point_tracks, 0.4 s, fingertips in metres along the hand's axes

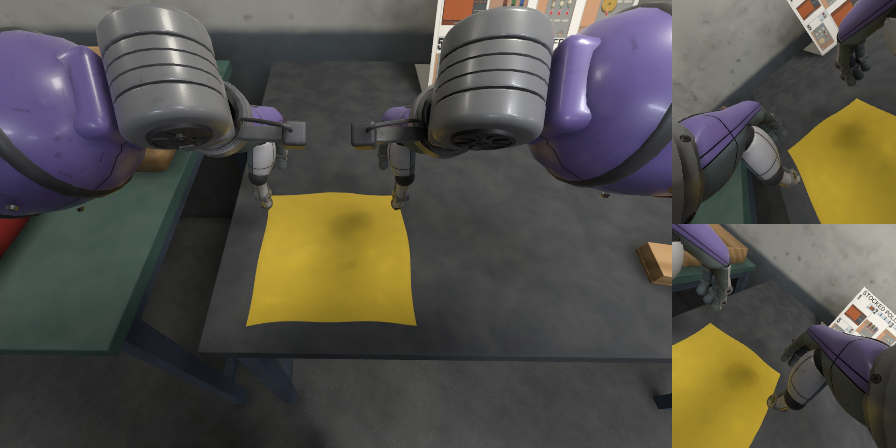R 77 -60 425, 0 59 81, -8 -81 58, 57, tips 15 11 125, 21 83 125, 4 83 126, -13 84 122. L -87 -61 425, 0 59 81, -9 81 -58, 57, tips 15 -11 125, 21 -83 126, 4 -83 125, -13 -84 121. Base. Head 0 54. Camera 439, 0 -59 -81
0: (408.9, 99.0, 0.328)
1: (397.3, 200.6, 0.403)
2: (386.6, 159.4, 0.448)
3 thumb: (0.015, 0.011, 0.125)
4 index: (0.021, 0.083, 0.125)
5 middle: (0.004, 0.083, 0.126)
6 ring: (-0.013, 0.084, 0.122)
10: (252.3, 98.3, 0.328)
11: (264.6, 200.0, 0.403)
12: (276.5, 159.1, 0.448)
13 thumb: (0.015, -0.011, 0.125)
14 index: (0.021, -0.083, 0.126)
15 middle: (0.004, -0.083, 0.125)
16 ring: (-0.013, -0.084, 0.121)
base: (0.000, 0.000, 0.000)
head: (0.000, 0.943)

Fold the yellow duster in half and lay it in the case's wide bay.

0: (404.8, 139.7, 0.353)
1: (395.2, 230.8, 0.426)
2: (384.1, 183.5, 0.476)
3 thumb: (0.015, 0.006, 0.125)
4 index: (0.021, 0.088, 0.125)
5 middle: (0.004, 0.088, 0.126)
6 ring: (-0.013, 0.089, 0.121)
10: (258.7, 138.9, 0.352)
11: (268.5, 230.3, 0.425)
12: (280.8, 182.8, 0.475)
13 thumb: (0.015, -0.005, 0.125)
14 index: (0.021, -0.088, 0.125)
15 middle: (0.004, -0.088, 0.125)
16 ring: (-0.013, -0.088, 0.121)
head: (-0.001, 0.942)
